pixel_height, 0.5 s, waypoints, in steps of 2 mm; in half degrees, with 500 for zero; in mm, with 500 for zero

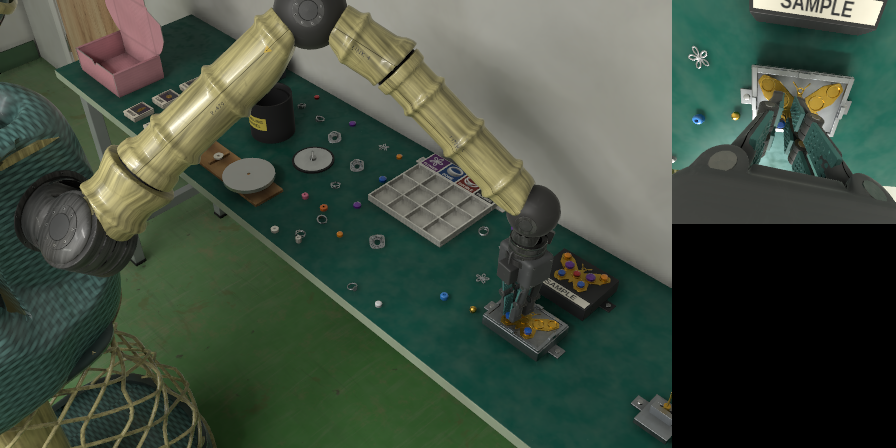R 284 1068 956, 0 100 0, 52 0 -85, 12. Camera 1923, -3 66 75, 100 5 0

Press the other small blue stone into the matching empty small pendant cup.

R515310421500500500488
